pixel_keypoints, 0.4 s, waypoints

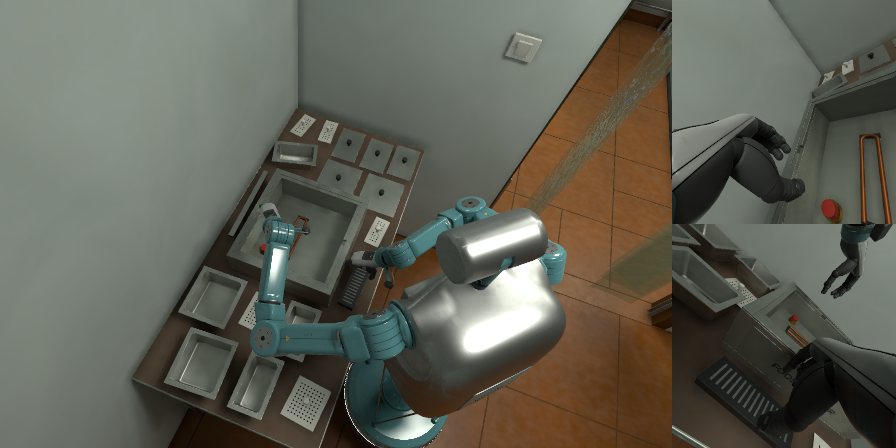R 79 162 1453, -7 51 86, -91 -38 16, 46, tips 15 5 124, 15 89 125, 6 43 75. L -214 -3 1407, -16 34 93, 38 89 -26, 41, tips 15 -19 124, 21 -75 126, 4 -75 125. Base. Camera 1426, 7 -51 -86

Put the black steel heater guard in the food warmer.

R525561550530590546510576547t500500500i500500500m500500499 L435477500436508501431487499t500500500i500501500m500500500 B500500500
